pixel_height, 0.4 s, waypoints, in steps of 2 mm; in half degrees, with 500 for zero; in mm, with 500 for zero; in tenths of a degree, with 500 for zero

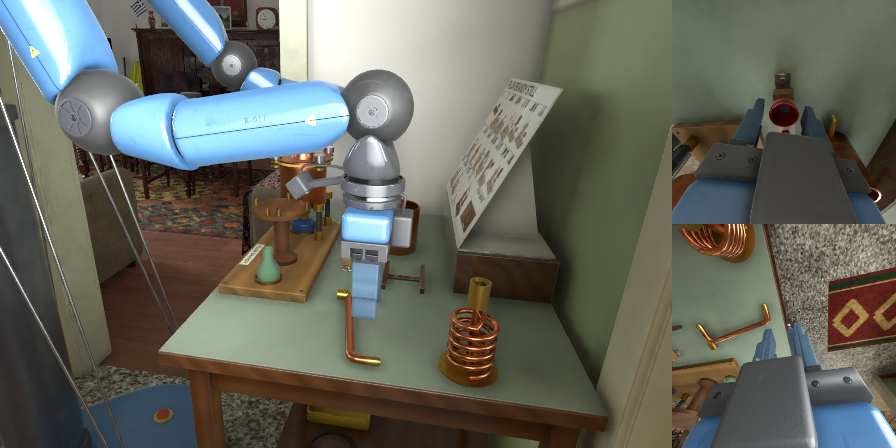R 42 271 464, 0 100 0, -20 0 -98, 28. L 80 351 1042, 0 100 0, 90 0 -43, 54. Base. Camera 1176, 1 35 94, 100 -2 0

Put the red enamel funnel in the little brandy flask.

R366298453500498499500 L364207413500500500496 B500500500
